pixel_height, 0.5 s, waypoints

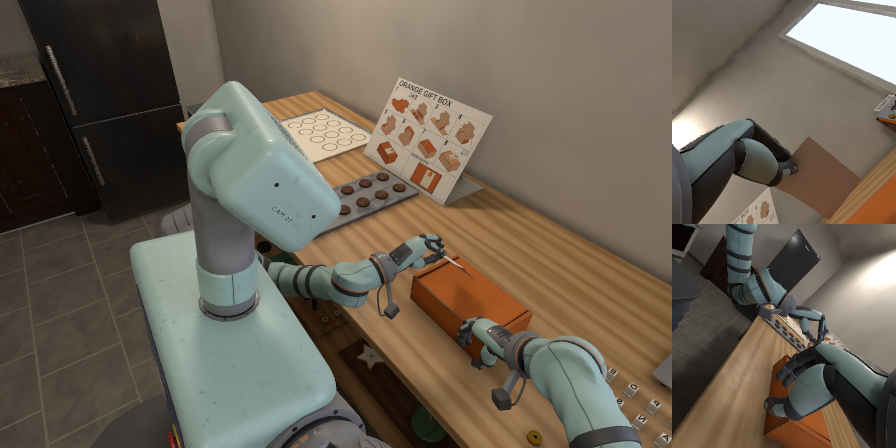R 231 615 440, -12 96 26, -33 -28 90, 25, tips 13 21 104, 17 58 105, 4 58 105. L 211 565 639, 80 45 40, -41 89 -20, 0, tips 14 -35 103, 16 -43 106, 4 -42 104. Base. Camera 757, 0 61 79, 100 0 0

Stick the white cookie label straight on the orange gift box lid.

R510314143482519494499t500500500i500500500m500499500 L467261193500490500500t501484493i500514494m500504498 B500500500
